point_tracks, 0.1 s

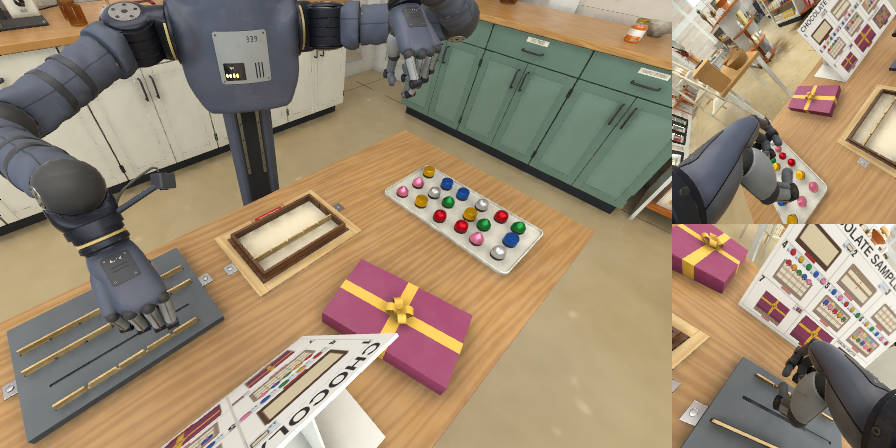R -265 141 492, -4 69 72, 65 57 -51, 2, tips 18 34 106, 19 59 108, 6 44 74, -10 40 66, -22 39 59. L 117 -247 592, -4 69 72, -33 -69 64, 22, tips 16 -21 106, 17 -73 108, 6 -44 74, -10 -40 66, -22 -39 60. Base. Camera 515, 4 -69 -72
0: (133.3, 267.9, 0.406)
1: (162.9, 308.2, 0.498)
2: (168.2, 318.3, 0.486)
3: (0.018, 0.034, 0.106)
4: (0.019, 0.059, 0.108)
5: (0.006, 0.044, 0.074)
6: (-0.010, 0.040, 0.066)
7: (-0.022, 0.039, 0.059)
10: (410.9, 18.1, 0.506)
11: (391.9, 87.5, 0.606)
12: (402.1, 97.0, 0.579)
13: (0.016, -0.021, 0.106)
14: (0.017, -0.073, 0.108)
15: (0.006, -0.044, 0.074)
16: (-0.010, -0.040, 0.066)
17: (-0.022, -0.039, 0.060)
base: (0.000, 0.000, 0.000)

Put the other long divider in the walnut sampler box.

0: (96.0, 297.2, 0.386)
1: (134.0, 333.6, 0.477)
2: (139.0, 344.6, 0.466)
6: (-0.010, 0.040, 0.065)
7: (-0.021, 0.040, 0.059)
10: (410.9, 18.2, 0.506)
11: (392.0, 87.5, 0.606)
12: (402.2, 97.1, 0.578)
14: (0.016, -0.073, 0.108)
15: (0.007, -0.044, 0.075)
16: (-0.010, -0.040, 0.067)
17: (-0.021, -0.039, 0.060)
